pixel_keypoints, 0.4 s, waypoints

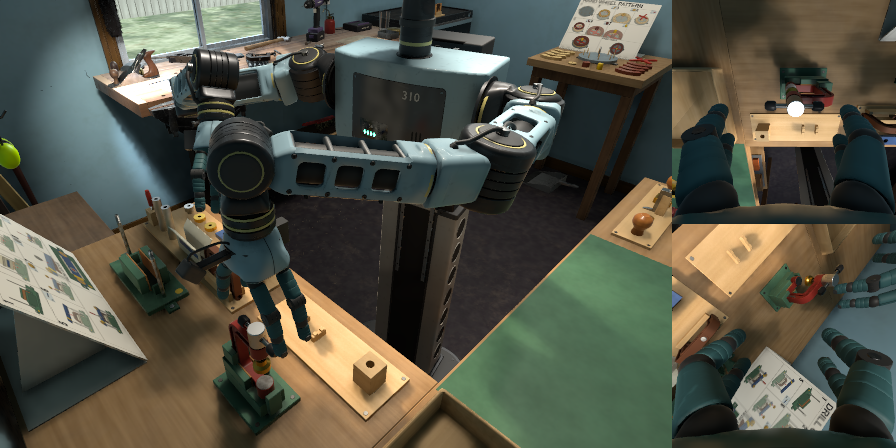R -193 -33 725, 4 100 0, 3 0 -100, 78, tips 18 -47 131, 19 47 131, -19 48 131, -19 -47 131. L -98 113 575, 0 82 57, -68 -42 61, 112, tips 19 67 131, 19 -66 131, -19 -66 131, -19 66 131. Base. Camera 657, 0 -82 -57

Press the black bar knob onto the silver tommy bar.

R381362499391471502376467495t500499501i500500500m500500500r500500499 L483475469453556476522633472t500500500i500500500m500501500r500500500 B500500500
